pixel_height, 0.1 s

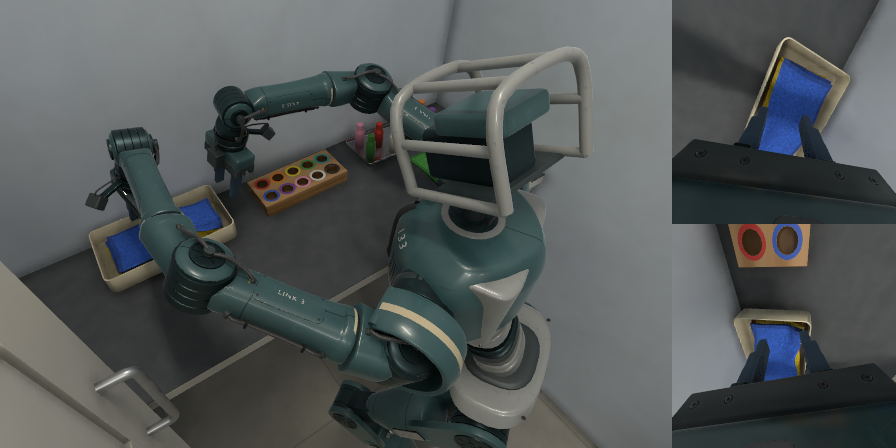R -258 644 700, -27 96 2, 69 20 -70, 44. L -415 645 584, -26 96 2, -70 -20 69, 44. Base. Camera 781, -1 75 67, 100 2 0

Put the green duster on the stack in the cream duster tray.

R241176139503487494500 L158215139503487494500 B500500500
